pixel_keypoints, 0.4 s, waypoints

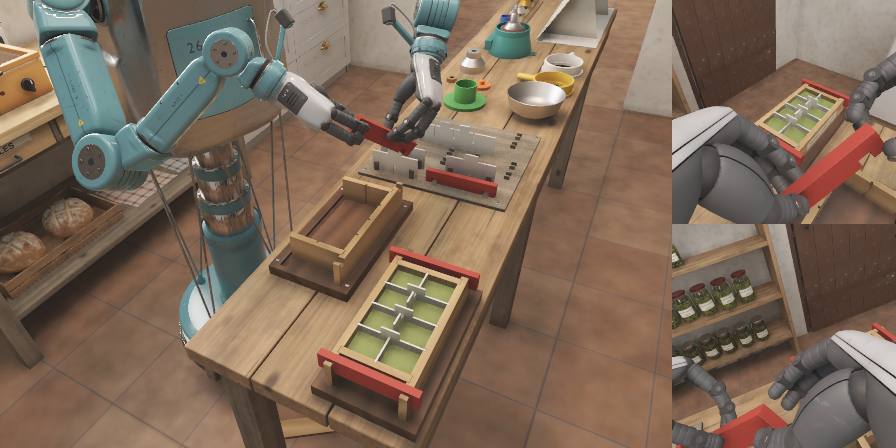R 28 -165 848, 69 16 71, 44 69 -58, 28, tips 15 25 125, 24 68 126, 6 68 125. L 101 -162 907, -57 73 38, -46 -66 59, 8, tips 15 -34 124, 24 -57 125, 7 -57 125. Base. Camera 1479, -6 -77 -63

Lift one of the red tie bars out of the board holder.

R466315508513339505526362509t500503500i500497500m500498500 L600275500553356497559365503t501491497i499505498m499504499 B500500500
